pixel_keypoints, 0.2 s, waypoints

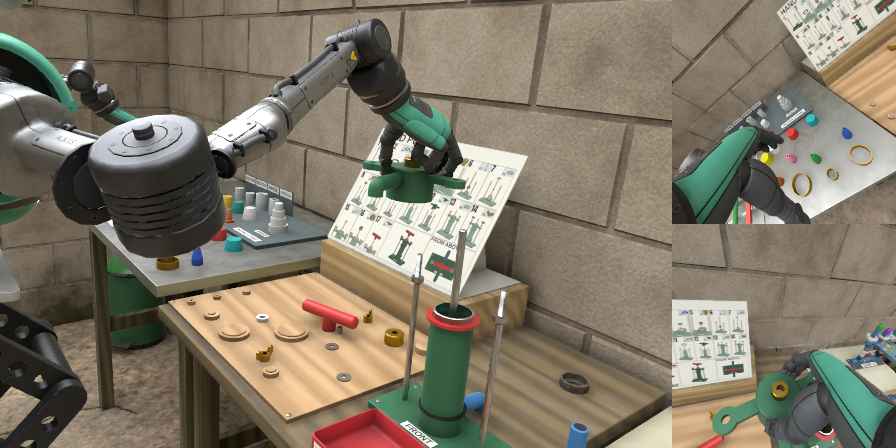R 113 -80 844, -9 72 69, 100 4 8, 61, tips 15 8 124, 24 85 125, 6 84 125, -10 42 57, -22 41 52. L -455 -133 1308, -6 96 27, -81 11 -58, 96, tips 15 12 123, 21 -106 124, 4 -106 125, -12 -107 122, -28 -104 102. Camera 501, 6 -96 -27

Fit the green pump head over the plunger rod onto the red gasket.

R611299435572411446620416436t504549486i498473496m500477494r501500500l500500500 L300333500276414500327410500
